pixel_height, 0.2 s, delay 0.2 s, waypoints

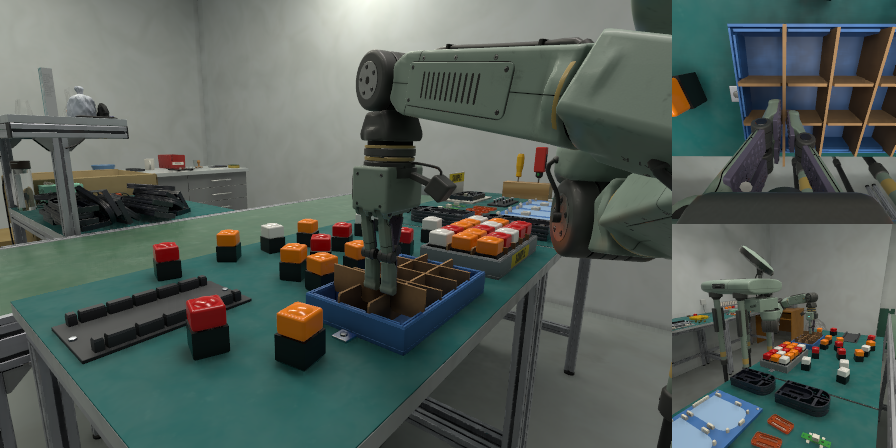R 65 175 483, -1 100 1, 65 0 76, 6. Base. Camera 241, 0 21 98, 100 0 0

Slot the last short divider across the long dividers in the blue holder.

R383275068500500500511 B500500500
